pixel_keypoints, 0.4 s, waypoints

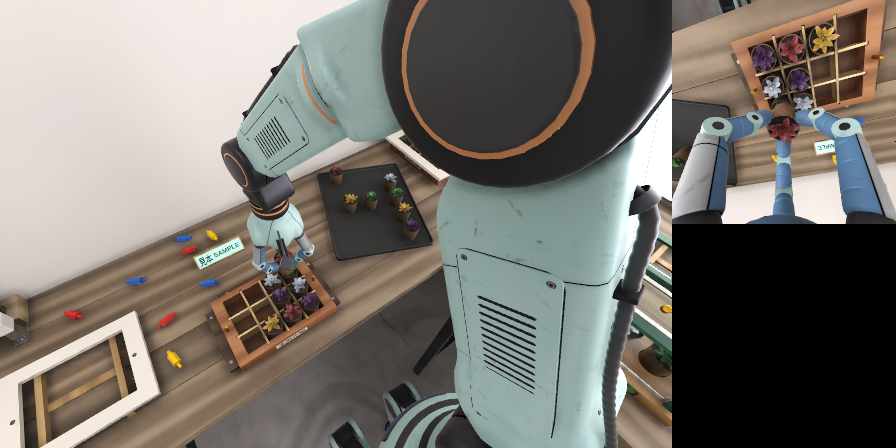R -104 66 624, 0 62 78, -98 -15 12, 32, tips 0 -25 146, 20 12 146, -21 12 146. Base. Camera 657, 0 -63 -78

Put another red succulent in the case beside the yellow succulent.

R408549457431602464413597461t500507497i490494495m509495496
